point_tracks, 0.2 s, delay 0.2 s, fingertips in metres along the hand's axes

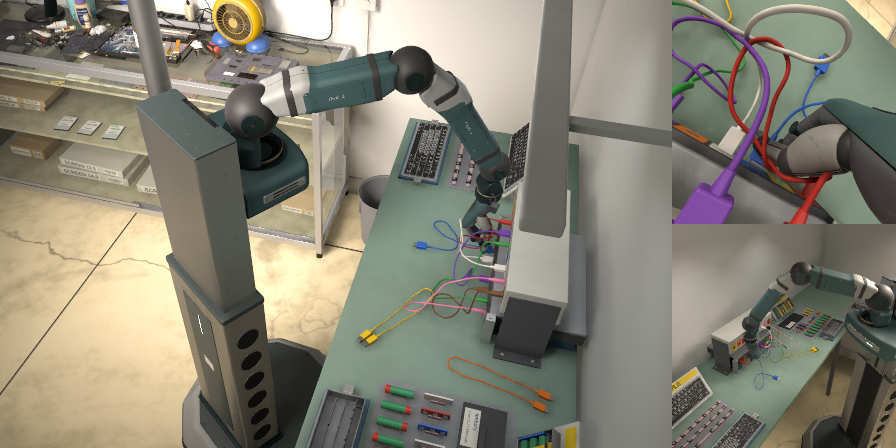R 402 49 1670, 53 76 37, -73 20 65, 0, tips 53 52 113, 21 50 120, 5 40 64. Base. Camera 1255, 0 -72 -69
0: (467.3, 206.5, 1.625)
1: (491.6, 240.9, 1.663)
2: (484.9, 242.3, 1.676)
3 thumb: (0.053, 0.052, 0.113)
4 index: (0.021, 0.050, 0.120)
5 middle: (0.005, 0.040, 0.064)
base: (0.000, 0.000, 0.000)

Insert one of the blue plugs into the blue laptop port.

0: (473.0, 208.7, 1.623)
1: (497.7, 242.6, 1.661)
2: (490.9, 244.0, 1.674)
3 thumb: (0.040, 0.047, 0.120)
4 index: (0.021, 0.045, 0.119)
5 middle: (0.006, 0.041, 0.064)
